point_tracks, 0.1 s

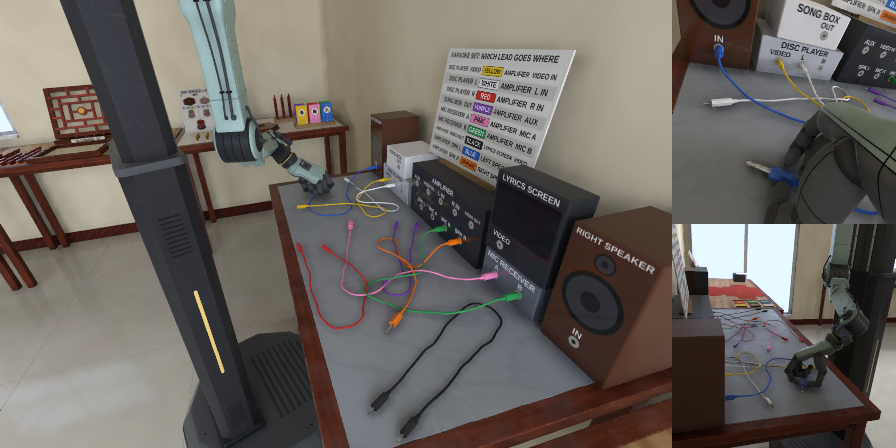R -66 -118 1271, 16 69 70, 94 11 -32, 11, tips 22 35 129, 23 78 130, 8 52 89, -13 48 80. Base. Camera 1310, -6 -87 -49
0: (311.1, 166.6, 1.187)
1: (313.9, 191.8, 1.276)
2: (321.5, 192.4, 1.266)
3: (0.022, 0.035, 0.129)
4: (0.023, 0.078, 0.130)
5: (0.008, 0.052, 0.089)
6: (-0.013, 0.048, 0.080)
base: (0.000, 0.000, 0.000)

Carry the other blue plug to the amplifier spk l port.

0: (311.2, 167.6, 1.189)
1: (314.0, 192.7, 1.278)
2: (321.6, 193.3, 1.268)
4: (0.024, 0.078, 0.130)
5: (0.008, 0.053, 0.089)
